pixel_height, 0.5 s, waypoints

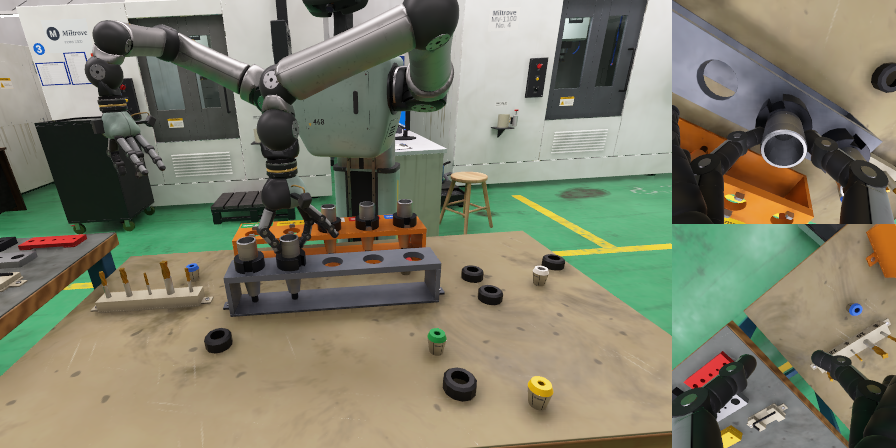R -540 182 911, 0 100 -1, 87 -1 -50, 54, tips 0 -37 144, 23 102 129, 0 35 146, -23 101 131. L -113 306 685, -1 100 1, -87 0 -50, 33, tips 0 26 144, 23 -97 134, 0 -24 146, -23 -97 134. Base. Camera 450, -2 36 93, 100 5 0

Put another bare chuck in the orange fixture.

R129170267500500500501t500500500i500500500m500501500r500502498 L286220195500500500485t500476491i500514509m500536484r500512508 B500500500
